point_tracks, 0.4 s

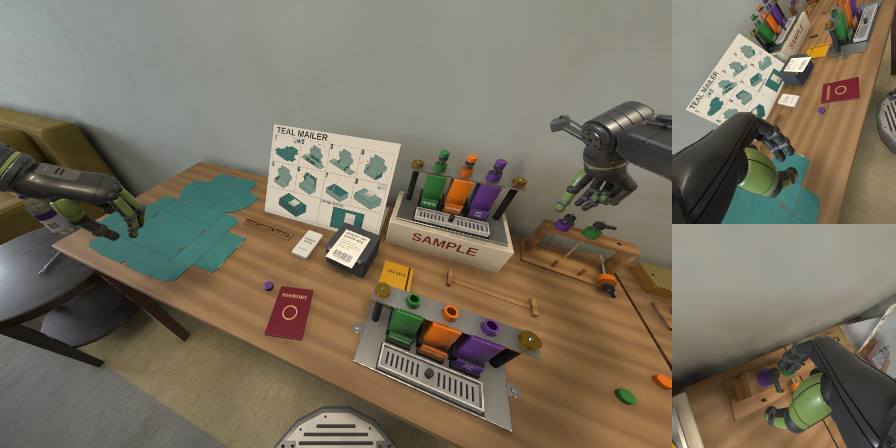R 580 -46 548, -1 74 68, 98 -13 17, 53, tips 14 12 124, 24 80 125, 6 81 125, -10 41 66, -21 39 59. L -398 14 416, 0 73 68, -88 32 -34, 14, tips 15 -32 124, 23 -61 126, 7 -61 125, -10 -40 66, -21 -39 59. Base. Head 0 43. Camera 531, 0 -73 -68
0: (614.1, 158.4, 0.467)
1: (559.9, 206.0, 0.542)
2: (584.0, 202.4, 0.554)
3: (0.014, 0.012, 0.124)
4: (0.024, 0.080, 0.125)
5: (0.006, 0.081, 0.125)
6: (-0.010, 0.041, 0.066)
7: (-0.021, 0.039, 0.059)
10: (67.8, 173.5, 0.334)
11: (109.6, 233.5, 0.410)
12: (131.7, 227.4, 0.422)
13: (0.015, -0.032, 0.124)
14: (0.023, -0.061, 0.126)
15: (0.007, -0.061, 0.125)
16: (-0.010, -0.040, 0.066)
17: (-0.021, -0.039, 0.059)
base: (0.000, 0.000, 0.000)
head: (0.000, 0.749)

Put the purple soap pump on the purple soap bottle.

0: (619.7, 163.7, 0.481)
1: (566.1, 209.1, 0.557)
2: (590.0, 205.5, 0.568)
3: (0.015, 0.012, 0.124)
4: (0.024, 0.081, 0.125)
14: (0.023, -0.062, 0.125)
15: (0.006, -0.061, 0.124)
head: (0.002, 0.749)
